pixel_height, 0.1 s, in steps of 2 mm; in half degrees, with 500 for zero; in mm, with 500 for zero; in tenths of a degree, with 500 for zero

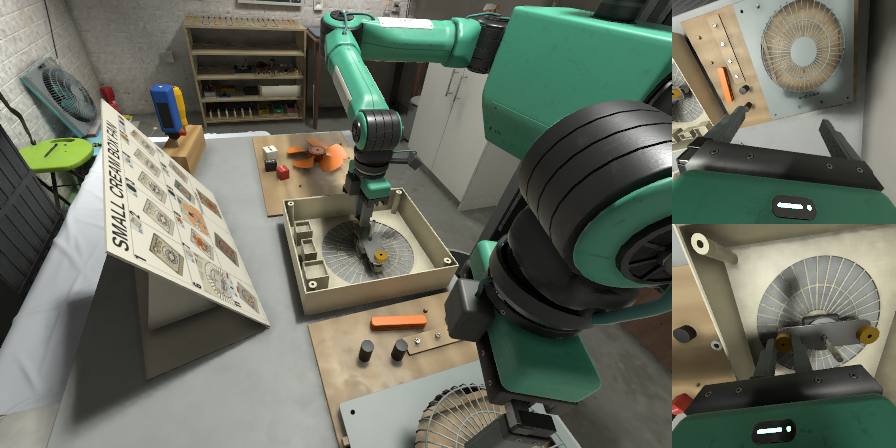R 94 448 532, 0 100 0, 33 0 -94, 23. L 148 287 123, 1 100 -1, -14 -1 -99, 110. Base. Camera 1302, 5 66 75, 100 -8 0

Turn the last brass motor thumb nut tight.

R361216427500500500515 L467371508500500500500 B500500500
